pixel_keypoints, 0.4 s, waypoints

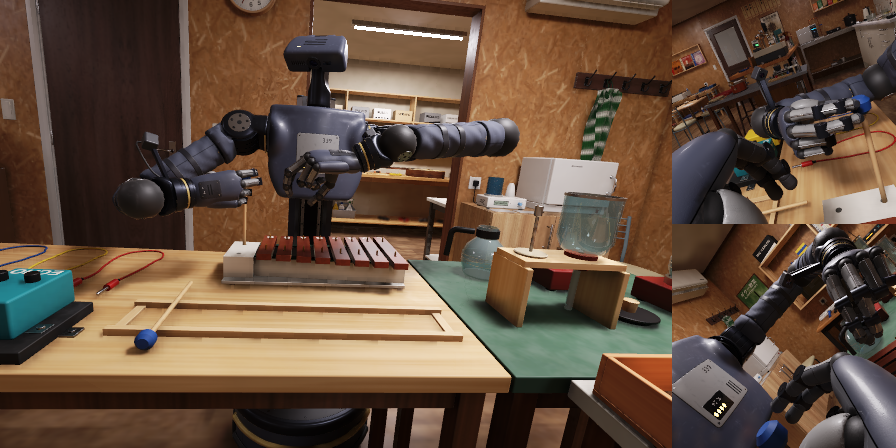R -215 -103 748, 17 -19 97, 98 -8 -19, 39, tips 15 20 125, 24 74 126, 6 73 126, -10 40 66, -22 39 59. L -72 -62 683, -55 76 35, 81 40 42, 37, tips 15 -21 124, 24 -73 126, 6 -73 126, -10 -40 66, -22 -39 59. Camera 287, 7 -98 -21

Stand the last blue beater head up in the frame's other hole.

R373438466392435470412431471t500500500i500499500m500500500r500500500l500500500 L496382499477464501452444497t500500500m500500500r500500500l500500500
